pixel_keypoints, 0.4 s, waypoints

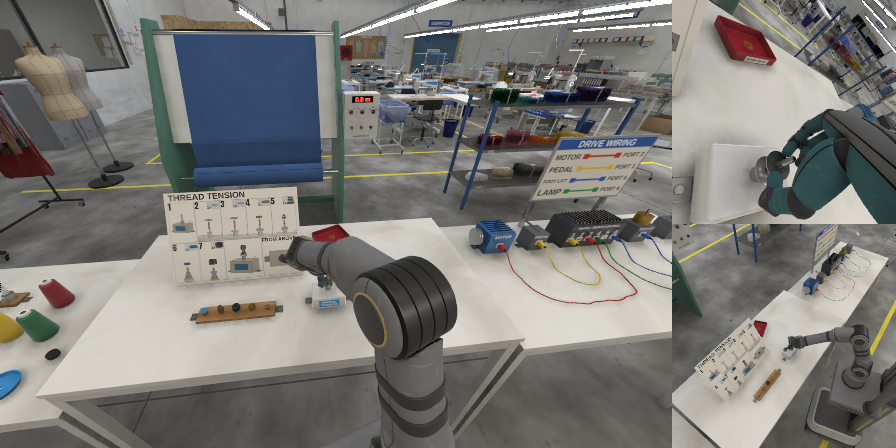R -21 165 730, 0 82 57, 58 -47 67, 12, tips 14 21 91, 14 56 92, 5 37 57. Base. Camera 636, 0 -82 -57

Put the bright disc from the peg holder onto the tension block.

R491541511490589516494583505t500502499i501495498m500500500 B500500500
